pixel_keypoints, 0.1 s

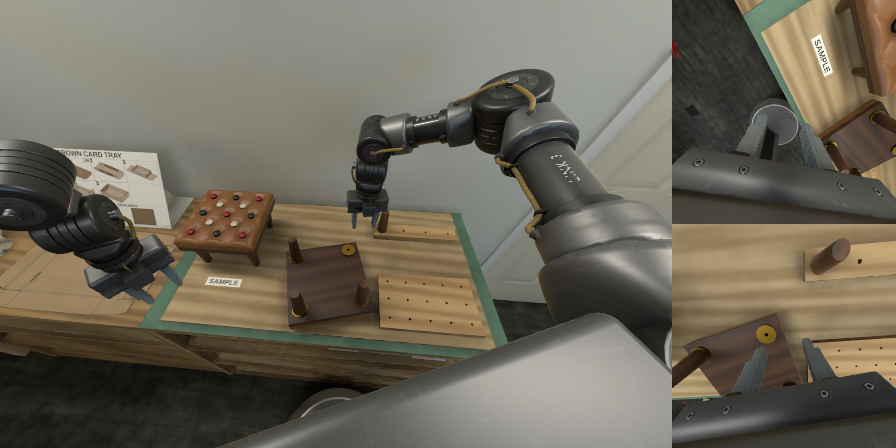R 87 -1 728, 0 66 75, 100 -5 5, 50. L -366 137 491, 0 66 75, 71 -53 46, 47. Base. Head -16 49. Camera 743, 0 -66 -75

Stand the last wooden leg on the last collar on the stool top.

R542441546527484543548484538 L288548500 B500500500
